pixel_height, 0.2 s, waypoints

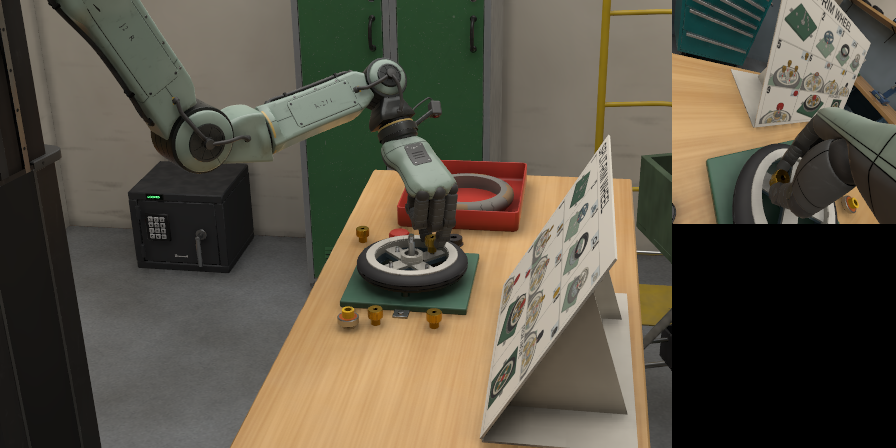R 123 732 1582, 0 100 -1, 46 -1 -89, 6, tips 18 38 148, 21 72 150, 8 54 76, -14 51 67. Camera 804, -2 41 91, 100 5 0

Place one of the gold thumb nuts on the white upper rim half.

R432236071500500500494t503509498i502491497m500499500r500500500
